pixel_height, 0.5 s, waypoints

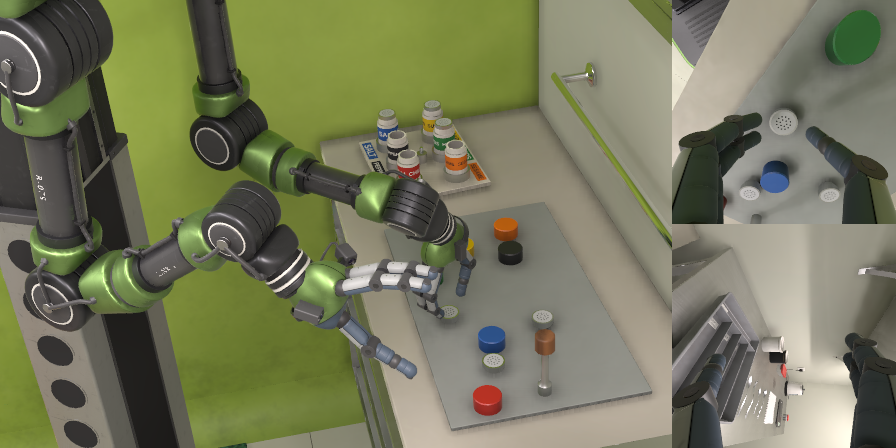R 4 841 1000, 91 20 -36, 19 -98 -8, 126, tips 0 -75 146, 12 74 147, -12 74 147. L 68 1191 1478, 0 100 0, 73 0 69, 48, tips 0 33 146, 12 -32 146, -12 -32 147. Base. Camera 1246, -6 57 82, 99 10 0

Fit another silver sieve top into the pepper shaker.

R412323405501501501500i500500500m500500500 L448308028500499500481t500488498i500513499m500514498 B500500500
